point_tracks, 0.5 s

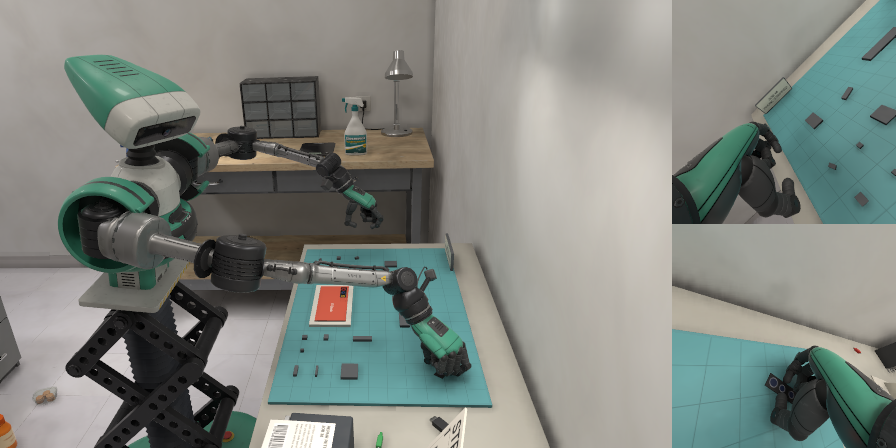R 229 314 1122, 4 91 40, 79 22 -57, 7, tips 18 31 107, 18 62 108, 6 44 69, -10 40 61, -21 39 55. L 84 16 1616, 4 92 40, -97 -6 23, 25, tips 16 -19 106, 17 -74 107, 6 -44 74, -10 -41 66, -21 -39 59. Base. Camera 752, -4 -91 -40
0: (446.2, 324.0, 1.074)
1: (437.6, 369.2, 1.130)
2: (449.3, 374.1, 1.114)
3: (0.018, 0.031, 0.107)
4: (0.018, 0.062, 0.108)
5: (0.006, 0.044, 0.069)
6: (-0.010, 0.040, 0.061)
7: (-0.021, 0.039, 0.055)
10: (361.9, 191.0, 1.568)
11: (355.5, 227.7, 1.621)
12: (370.0, 228.6, 1.611)
13: (0.016, -0.019, 0.106)
14: (0.017, -0.074, 0.107)
15: (0.006, -0.044, 0.074)
16: (-0.010, -0.041, 0.066)
17: (-0.021, -0.039, 0.059)
base: (0.000, 0.000, 0.000)

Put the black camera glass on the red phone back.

0: (445.2, 316.3, 1.071)
1: (438.0, 362.6, 1.125)
2: (446.6, 366.2, 1.114)
3: (0.018, 0.033, 0.105)
4: (0.019, 0.057, 0.107)
5: (0.006, 0.044, 0.067)
6: (-0.010, 0.041, 0.060)
7: (-0.021, 0.040, 0.054)
10: (362.0, 191.0, 1.568)
11: (355.5, 227.7, 1.621)
12: (370.1, 228.6, 1.611)
13: (0.017, -0.019, 0.106)
